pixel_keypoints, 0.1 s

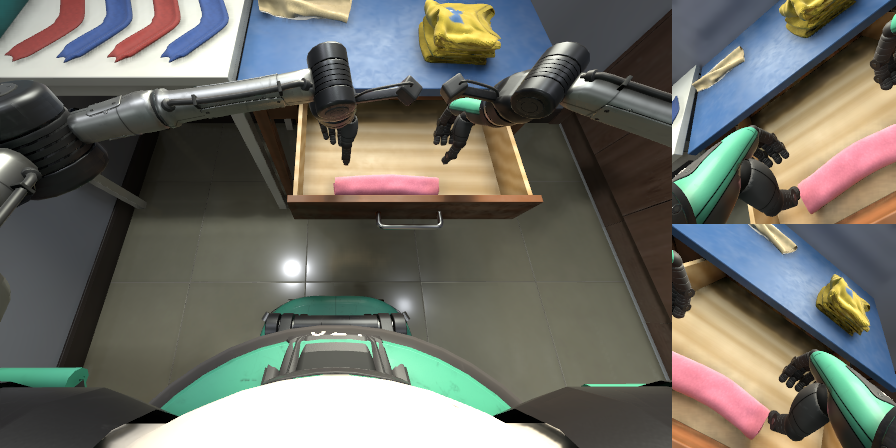R 228 -161 511, -7 52 85, 0 -85 52, 42, tips 15 18 124, 21 75 125, 4 75 125, -12 76 121, -28 78 109. L 21 -159 512, 6 52 85, 0 85 -52, 42, tips 15 -18 124, 21 -75 125, 4 -75 126, -13 -76 121, -27 -78 109. Base. Head 0 56. Camera 1178, 0 -36 -93

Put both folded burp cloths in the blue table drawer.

R640284480610384493604356484t500500500i500500500m500500500r500501500l500500500 L507287478509390488509355489t500500500i500500500m500500500r500501500l500500500 E500499
